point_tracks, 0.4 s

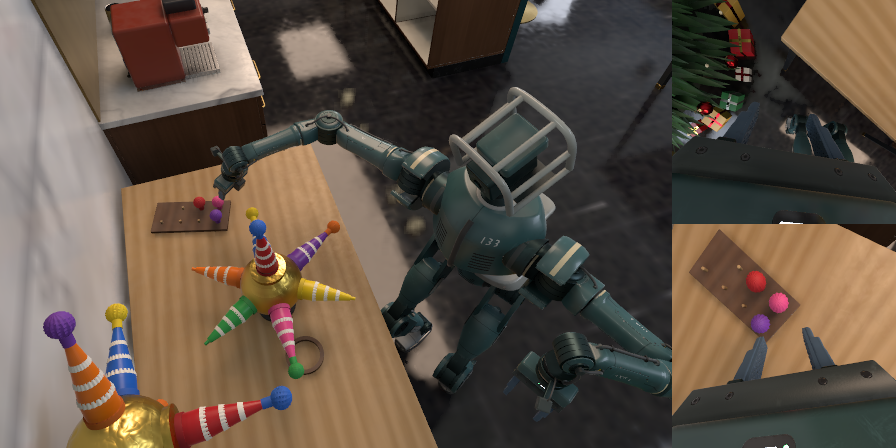R -355 -111 1544, -30 37 88, 55 -69 48, 50. L 411 390 1026, -17 71 69, -69 -59 43, 66. Base. Camera 1334, -1 -59 -81
0: (230.9, 172.4, 1.439)
1: (220.0, 196.4, 1.527)
2: (234.1, 182.5, 1.561)
10: (549.4, 374.4, 0.944)
11: (506.2, 386.4, 1.045)
12: (540.0, 415.9, 1.008)
base: (0.000, 0.000, 0.000)

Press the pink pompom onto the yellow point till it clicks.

0: (220.5, 179.4, 1.477)
1: (209.5, 199.1, 1.571)
2: (225.5, 186.8, 1.601)
10: (549.4, 374.6, 0.944)
11: (506.1, 386.5, 1.045)
12: (539.9, 416.0, 1.008)
